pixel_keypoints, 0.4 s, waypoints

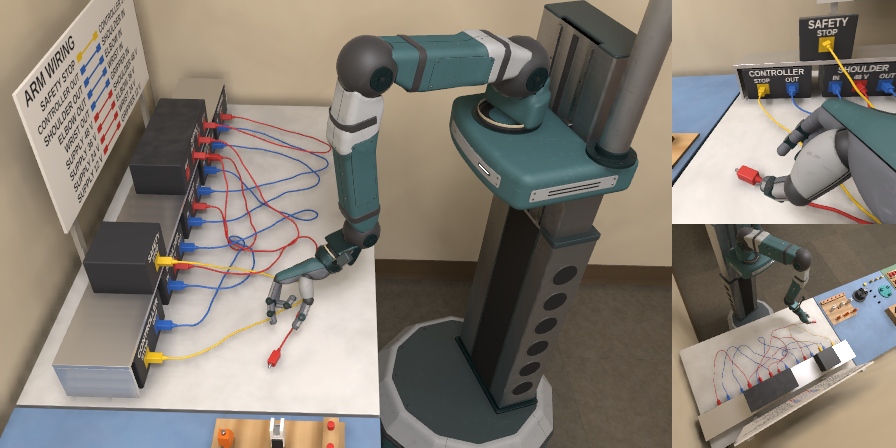R -102 192 1219, -20 98 -5, -96 -19 19, 18, tips 15 24 124, 15 70 126, 6 44 74. Base. Camera 1814, 1 -75 -66

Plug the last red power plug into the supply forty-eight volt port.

R450593497449685494431679494t500500500i500500500m500500500 B500500500
